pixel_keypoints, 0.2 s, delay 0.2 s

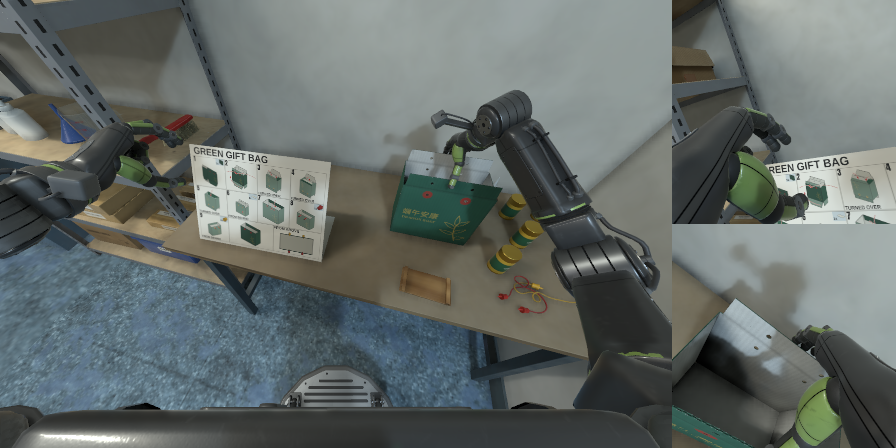R 312 -149 622, 0 65 76, 24 -74 63, 96, tips 15 -29 113, 21 122 113, 4 123 114, -12 123 111, -29 118 92. L -293 -115 408, 33 -4 94, 17 99 -2, 58, tips 15 -10 124, 24 -83 126, 6 -83 125, -10 -41 66, -22 -39 59. Base. Head 0 50. Camera 1392, 0 -64 -77

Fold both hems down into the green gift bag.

R629358505t500501501i500498501m500499500r500497502l500499501 L248374500342436500336374500t500500501i500501499m500501500r500500499l500500500 E500500
